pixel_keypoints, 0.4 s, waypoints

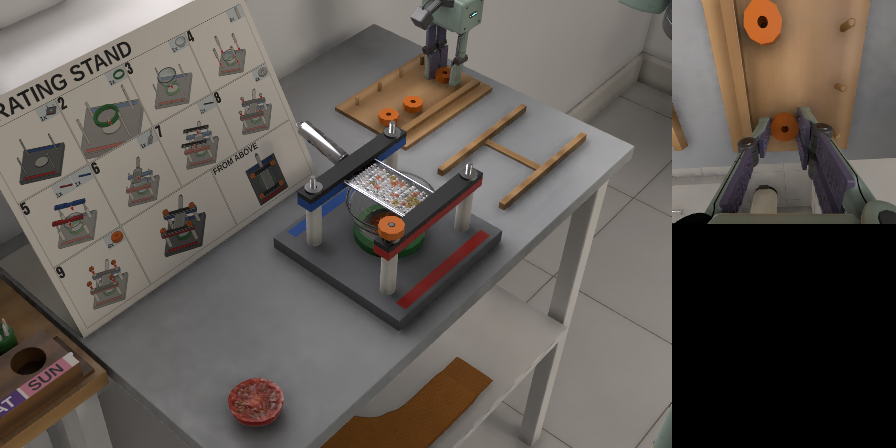R 180 -253 1518, 0 73 68, -69 -50 52, 29. Base. Camera 882, 0 -73 -68

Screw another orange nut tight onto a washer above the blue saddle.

R615138474614237480604230470 B500500500
